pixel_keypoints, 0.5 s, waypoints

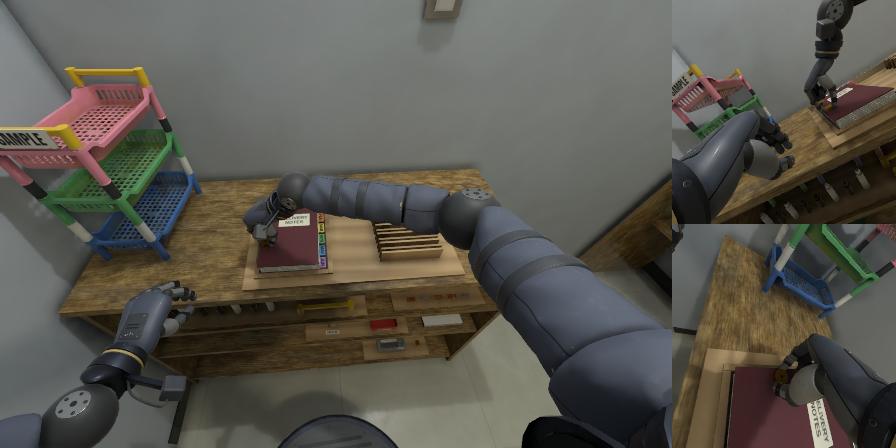R -180 42 698, -1 66 75, -91 -32 27, 9, tips 14 30 124, 16 64 126, 7 45 69, -10 42 62, -22 41 56. L -292 158 541, 7 12 99, 7 99 -13, 8, tips 15 -35 124, 21 -58 126, 4 -58 125, -12 -59 122, -28 -61 109. Base. Head -8 48. Camera 611, 0 -66 -75

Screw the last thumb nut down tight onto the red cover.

R419474500435527497423519501t492498500i508503500m500500499r500500500l500500500 L306637500353628499352606500t500500500i500501499m500500500r500499500l500500500 B500500500 E500499
